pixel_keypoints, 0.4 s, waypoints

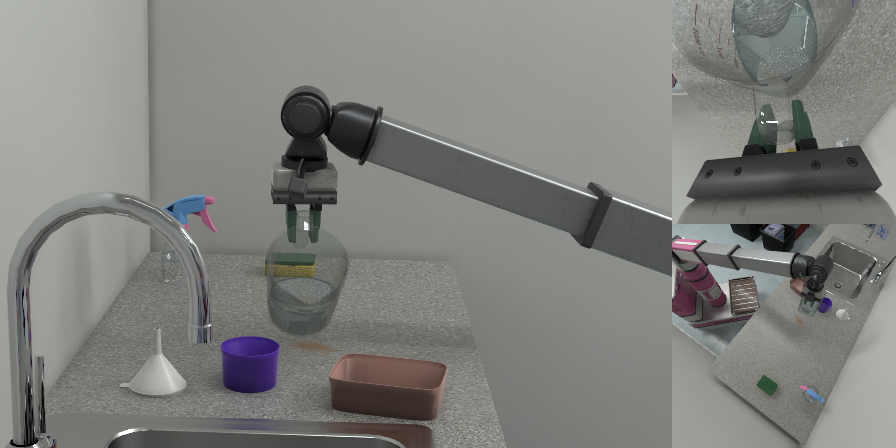R -51 12 1700, -4 96 28, -99 0 -12, 22. Camera 601, 3 -97 -23

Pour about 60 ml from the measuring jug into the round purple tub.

R509404488513520488499521488
